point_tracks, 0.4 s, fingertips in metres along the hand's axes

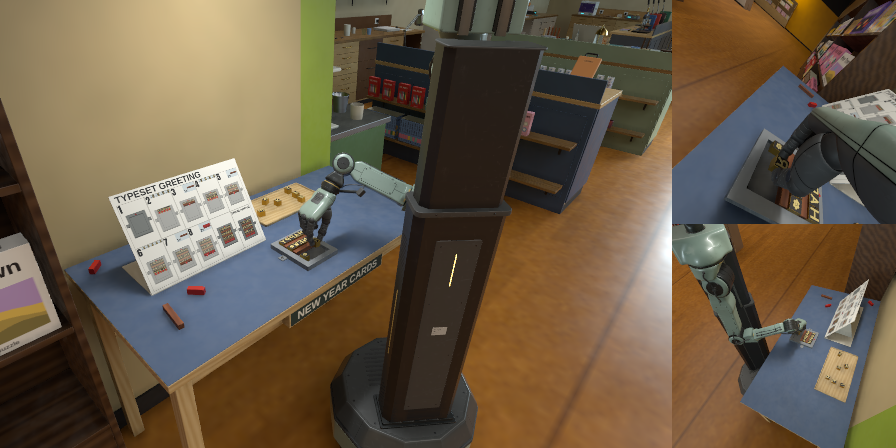R -68 51 1411, -8 86 50, -71 30 -64, 5, tips 19 39 148, 21 72 150, 8 55 76, -13 52 67. Base. Camera 835, 4 -86 -51
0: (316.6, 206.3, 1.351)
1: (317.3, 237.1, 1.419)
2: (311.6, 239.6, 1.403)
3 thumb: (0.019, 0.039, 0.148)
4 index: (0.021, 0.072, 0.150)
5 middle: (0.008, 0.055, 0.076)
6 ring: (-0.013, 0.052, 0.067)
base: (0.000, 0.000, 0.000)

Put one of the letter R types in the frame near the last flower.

0: (316.6, 207.8, 1.351)
1: (316.8, 239.1, 1.416)
2: (312.5, 241.1, 1.403)
3 thumb: (0.021, 0.052, 0.144)
4 index: (0.024, 0.058, 0.145)
5 middle: (0.008, 0.054, 0.076)
